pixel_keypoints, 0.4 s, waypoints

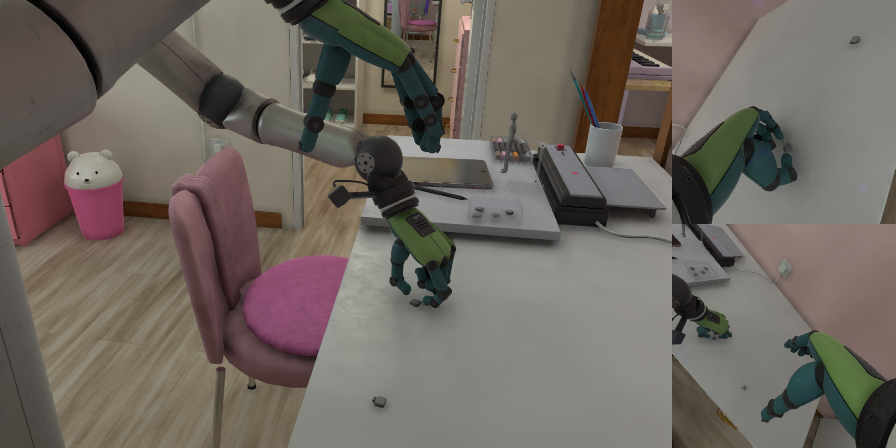R 30 -85 573, -1 91 42, 99 -6 15, 96, tips 15 -12 123, 21 106 124, 4 106 125, -13 107 122, -28 104 102. L 123 116 879, -1 90 43, -69 -32 65, 13, tips 17 -27 106, 17 -67 108, 6 -43 74, -10 -40 66, -22 -39 59. Camera 1231, 1 -91 -42

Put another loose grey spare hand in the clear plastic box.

R533179500 L584520507570617508589632505t500500500i500500500m500500500r500500500l500500500
